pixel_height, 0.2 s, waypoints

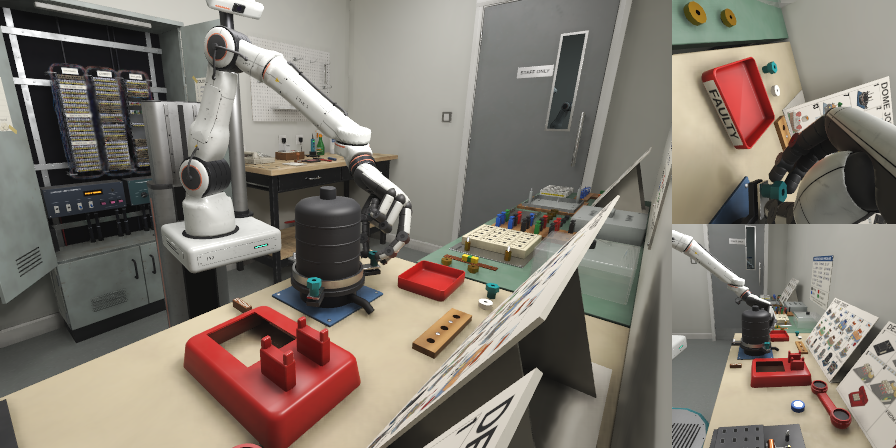R 84 273 705, -31 82 -49, 85 1 -52, 19, tips 22 47 176, 34 88 178, 9 86 178, -14 58 82, -30 58 74. Base. Camera 361, 0 29 96, 100 -1 0

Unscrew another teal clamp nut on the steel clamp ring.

R373251088501500499501t500499500i500500500m500500500r501500502l501499501 B500500500
